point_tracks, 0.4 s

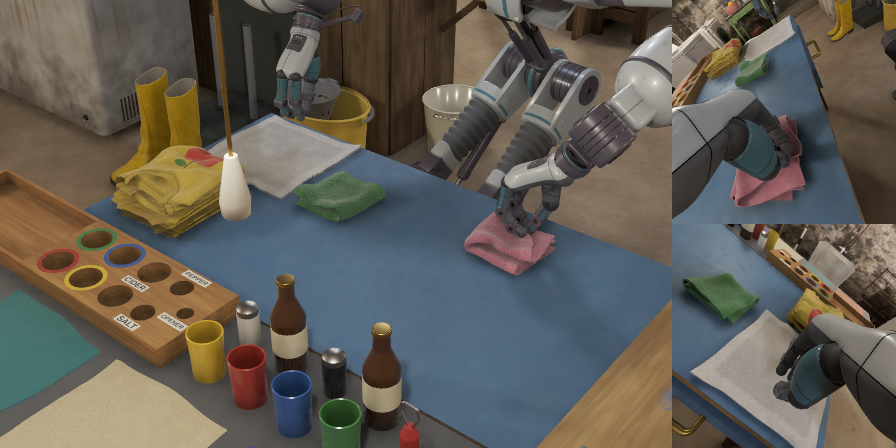R -75 -246 2058, 3 84 55, -52 48 -71, 10, tips 21 43 153, 29 74 154, 6 73 154. L 353 4 1752, 5 83 55, 89 21 -40, 0, tips 21 -55 150, 30 -67 153, 6 -67 152. Base. Camera 1805, -3 -83 -55
0: (297.5, 56.1, 1.993)
1: (304.0, 105.5, 2.069)
2: (296.4, 111.0, 2.048)
3: (0.021, 0.043, 0.153)
4: (0.029, 0.074, 0.154)
5: (0.006, 0.073, 0.154)
10: (532.1, 168.2, 1.686)
11: (533.2, 226.2, 1.748)
12: (522.6, 223.9, 1.756)
13: (0.021, -0.055, 0.150)
14: (0.030, -0.067, 0.153)
15: (0.006, -0.067, 0.152)
base: (0.000, 0.000, 0.000)

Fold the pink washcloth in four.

0: (297.5, 56.2, 1.993)
1: (304.0, 105.6, 2.069)
2: (296.3, 111.1, 2.047)
3: (0.022, 0.043, 0.153)
10: (532.4, 165.5, 1.682)
11: (533.7, 223.6, 1.744)
12: (523.0, 221.3, 1.752)
13: (0.024, -0.071, 0.143)
14: (0.029, -0.053, 0.147)
15: (0.006, -0.063, 0.151)
